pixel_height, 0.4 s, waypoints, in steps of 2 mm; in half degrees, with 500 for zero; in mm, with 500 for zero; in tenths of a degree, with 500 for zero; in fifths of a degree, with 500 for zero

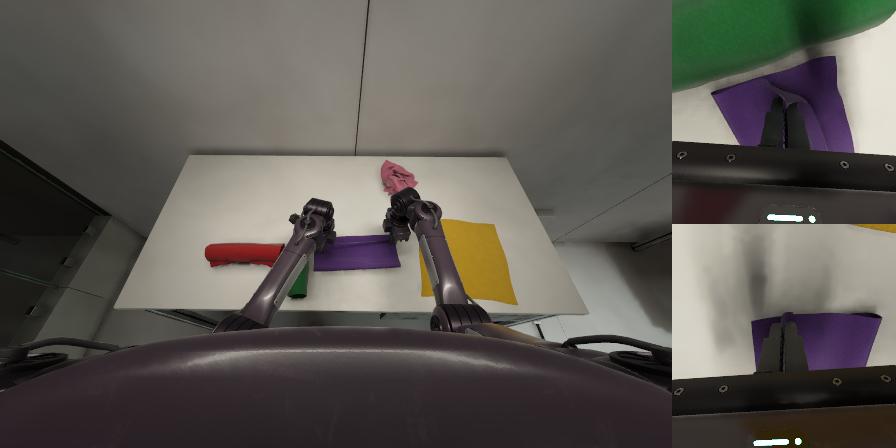R 202 738 390, 2 100 -7, 13 -7 -99, 2. L -46 735 351, 1 100 -7, 37 7 93, 2. Base. Head 0 58. Camera 1641, 0 85 53, 100 0 0

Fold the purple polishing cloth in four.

R393240460500500499501 L321246466500500501498 B500500500 E500500
